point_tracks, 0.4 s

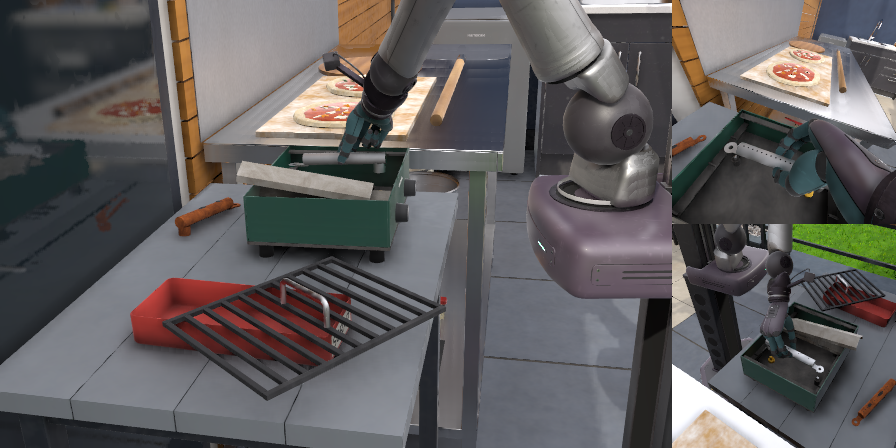R 15 -127 1402, -41 81 43, 18 -38 90, 16, tips 15 32 124, 23 62 125, 6 63 125, -10 43 56, -22 42 51. Base. Camera 1345, -4 -93 -37
0: (371.1, 96.9, 1.351)
1: (341.4, 156.9, 1.386)
2: (344.8, 151.1, 1.418)
3: (0.015, 0.032, 0.124)
4: (0.023, 0.062, 0.125)
5: (0.006, 0.063, 0.125)
6: (-0.010, 0.043, 0.056)
7: (-0.022, 0.042, 0.051)
base: (0.000, 0.000, 0.000)

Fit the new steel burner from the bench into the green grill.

0: (372.1, 110.8, 1.358)
1: (343.1, 168.5, 1.401)
2: (345.2, 164.9, 1.420)
3: (0.017, 0.051, 0.117)
4: (0.022, 0.052, 0.121)
5: (0.006, 0.054, 0.120)
